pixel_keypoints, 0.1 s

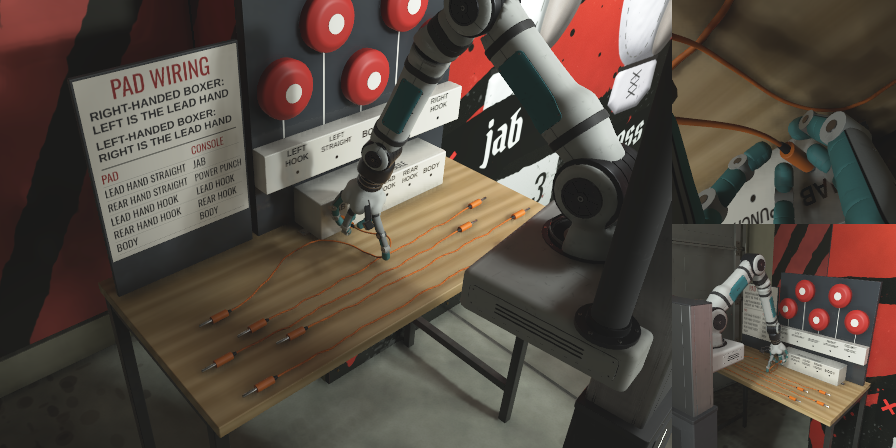R 41 3 1583, -22 63 74, -60 -69 41, 103, tips 0 -119 127, 19 -6 147, 17 24 147, -18 24 147, -19 -6 146. Base. Camera 942, 1 -83 -56

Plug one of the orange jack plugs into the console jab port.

R529451500531525501502477499t500500500i494502500m495495501r504495501l506502500 B500500500
